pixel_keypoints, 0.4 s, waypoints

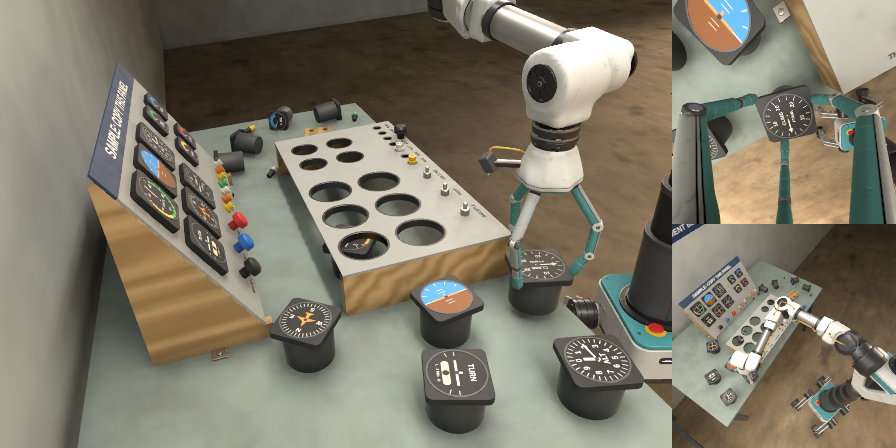R 305 64 808, 8 84 53, 72 -42 56, 89, tips 0 -51 199, 43 26 200, -44 27 200. Base. Camera 1392, -8 -85 -53

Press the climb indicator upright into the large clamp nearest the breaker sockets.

R707331509674455524719429493t500528496i465478492m536477492 B500500500
